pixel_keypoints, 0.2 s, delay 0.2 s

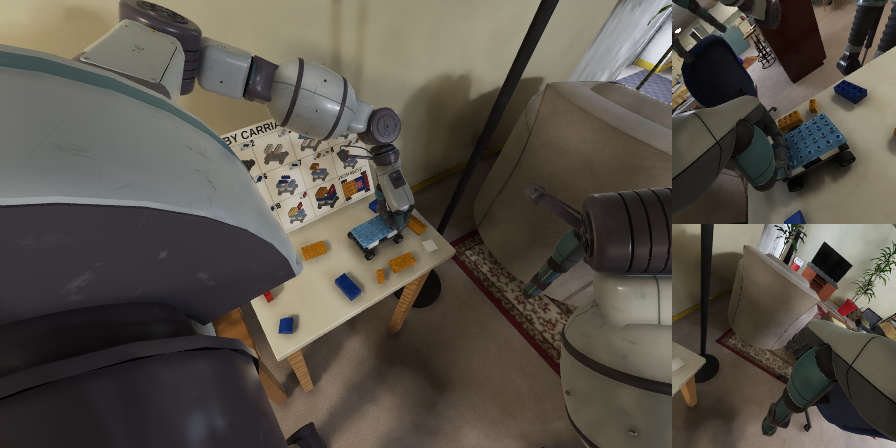R 381 77 514, 0 60 80, 85 -42 31, 119, tips 21 -14 152, 30 130 154, 6 130 155. L 142 -5 815, 0 60 80, -54 -67 51, 0, tips 24 -48 131, 28 -63 132, 9 -54 85. Base. Head 58 53. Camera 1457, 0 -60 -80

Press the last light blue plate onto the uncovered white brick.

R771502505695593504745536504i500500500m500500500 L556456519546495519553506515t502486494i502511496m500499494 B500500500
